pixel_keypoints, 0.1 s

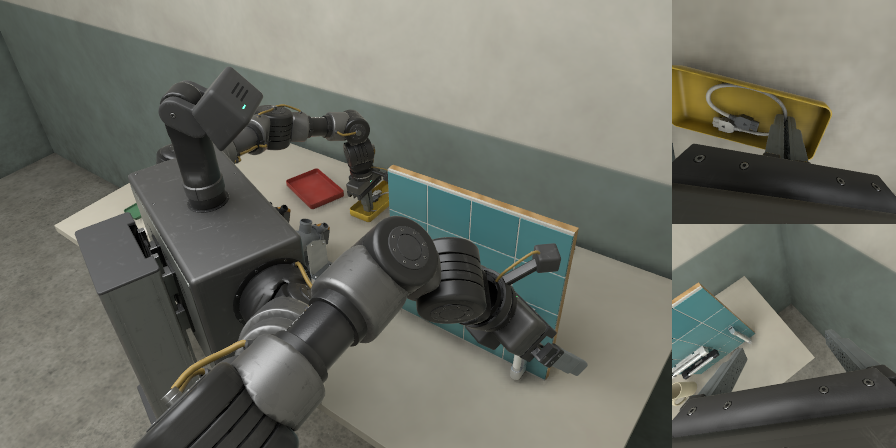R 264 138 750, 70 37 61, 39 52 -76, 110. L 99 -54 1804, 17 73 66, -61 60 -51, 4. Base. Camera 1081, -9 -79 -61

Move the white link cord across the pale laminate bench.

R655618501 L525422495529470497532465494 B500500500
